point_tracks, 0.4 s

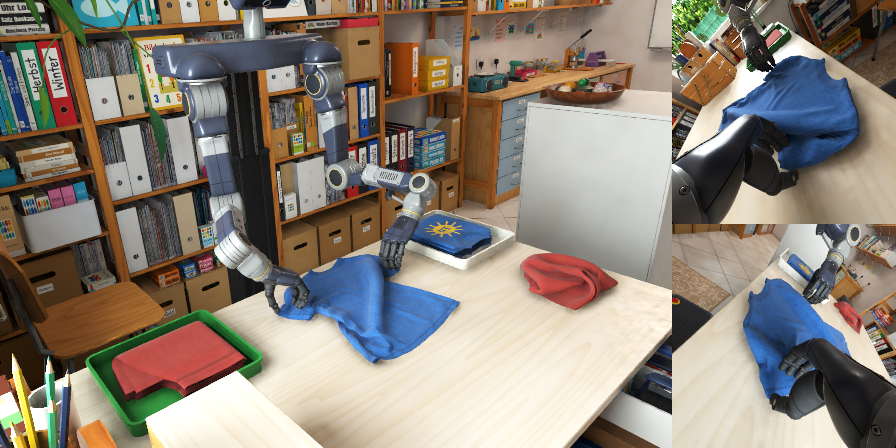R -127 207 1318, 9 91 41, 82 -30 49, 37, tips 15 21 124, 21 72 125, 4 73 126, -12 73 121, -28 75 109. L 167 111 1512, 1 94 35, 69 -26 67, 36, tips 15 -21 124, 21 -72 125, 4 -72 125, -13 -73 122, -27 -75 109. Base. Camera 717, -5 -92 -38
0: (279.0, 262.7, 1.269)
1: (275.5, 308.0, 1.304)
2: (294.8, 299.7, 1.332)
3: (0.015, 0.021, 0.124)
4: (0.021, 0.072, 0.125)
5: (0.004, 0.073, 0.126)
6: (-0.012, 0.073, 0.121)
7: (-0.028, 0.075, 0.109)
10: (393.2, 222.5, 1.470)
11: (397.8, 257.9, 1.531)
12: (386.0, 263.8, 1.493)
13: (0.015, -0.021, 0.124)
14: (0.021, -0.072, 0.125)
15: (0.004, -0.072, 0.125)
16: (-0.013, -0.073, 0.122)
17: (-0.027, -0.075, 0.109)
base: (0.000, 0.000, 0.000)

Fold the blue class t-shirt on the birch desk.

0: (280.4, 267.3, 1.276)
1: (276.4, 312.4, 1.310)
2: (295.6, 304.2, 1.338)
4: (0.021, 0.073, 0.126)
10: (392.7, 227.3, 1.474)
11: (397.7, 262.2, 1.535)
12: (385.9, 268.4, 1.498)
